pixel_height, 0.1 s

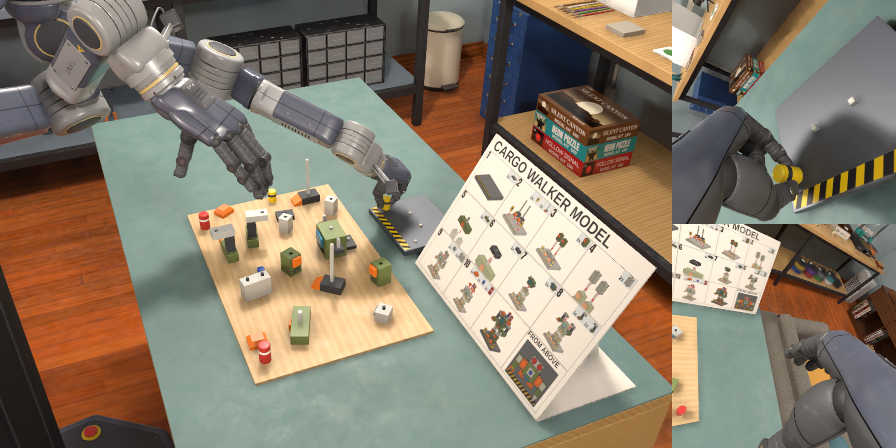R -153 503 807, 0 100 0, 97 0 -25, 96, tips 15 -12 123, 21 106 124, 4 106 125, -13 107 122, -28 104 102. L 104 882 1301, -13 96 23, -84 2 -54, 3, tips 12 -33 123, 16 -59 125, 7 -45 62, -10 -43 56, -22 -42 51. Base. Camera 914, 0 59 81, 100 1 0

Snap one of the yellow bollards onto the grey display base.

R223174411500500500500 L385203028500500500497t502491497i502510496m500500501r500500500l500500500 B500500500
